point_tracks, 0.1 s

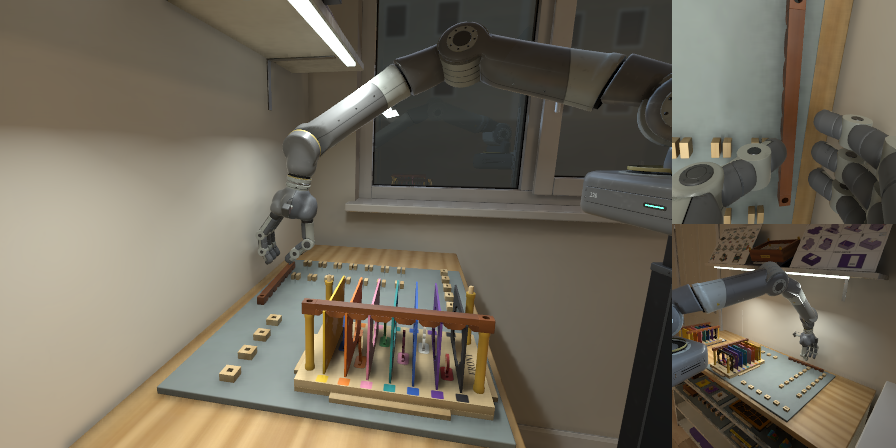R -126 79 939, -19 95 24, -97 -22 12, 22, tips 0 -10 174, 30 35 178, 0 36 178, -30 36 178. Base. Camera 361, 1 -98 -21
0: (293.0, 208.8, 0.910)
1: (293.4, 256.0, 0.936)
2: (277.5, 252.2, 0.941)
3: (0.000, -0.010, 0.174)
4: (0.030, 0.035, 0.178)
5: (0.000, 0.036, 0.178)
6: (-0.030, 0.036, 0.178)
base: (0.000, 0.000, 0.000)

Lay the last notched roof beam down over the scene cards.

0: (293.0, 208.8, 0.910)
1: (293.2, 256.0, 0.936)
2: (277.7, 252.2, 0.941)
3: (0.000, -0.007, 0.173)
4: (0.030, 0.038, 0.179)
5: (0.000, 0.038, 0.178)
6: (-0.030, 0.039, 0.179)
